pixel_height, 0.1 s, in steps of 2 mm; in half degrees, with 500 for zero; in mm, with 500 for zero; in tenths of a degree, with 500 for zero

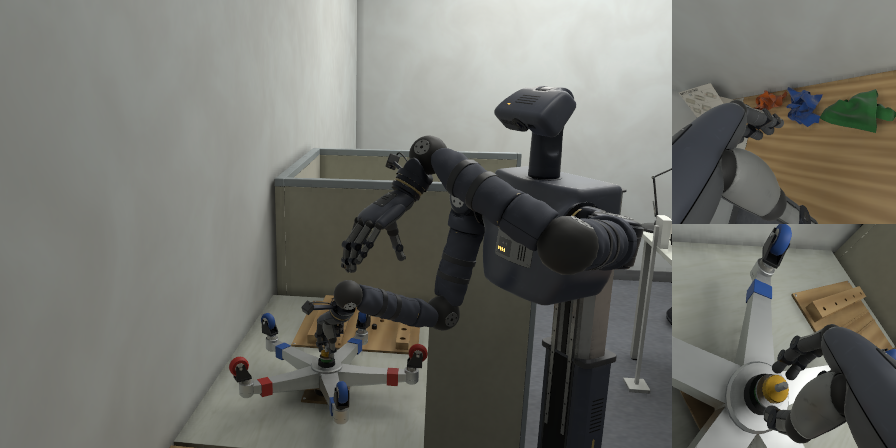R -22 794 1644, 0 100 0, -38 0 93, 35, tips 14 22 124, 25 71 126, 5 73 126, -10 42 57, -22 41 51. L 73 393 1205, 0 100 0, 90 0 43, 96, tips 15 12 123, 21 -106 124, 4 -106 125, -13 -107 122, -28 -104 102. Base. Camera 1672, 0 26 97, 100 0 0

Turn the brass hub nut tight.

R326349439500500500506t501497500i500505499m500501499r500499505l501499504 L373258640
